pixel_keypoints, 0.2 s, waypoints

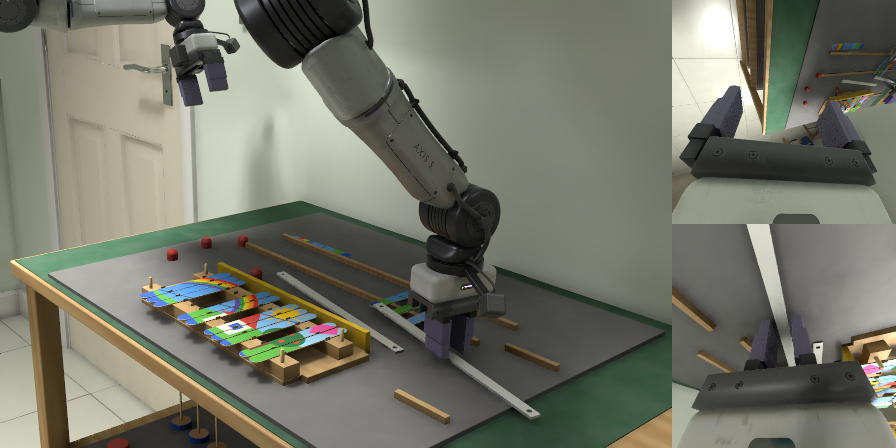R 140 148 1102, -4 95 32, -87 13 -48, 21. L -254 -256 1704, 24 97 -2, 58 -16 -80, 94. Base. Camera 492, 1 -96 -29

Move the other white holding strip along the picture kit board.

R618547501623676501596685501 L356214499383291500356315500 B500500500
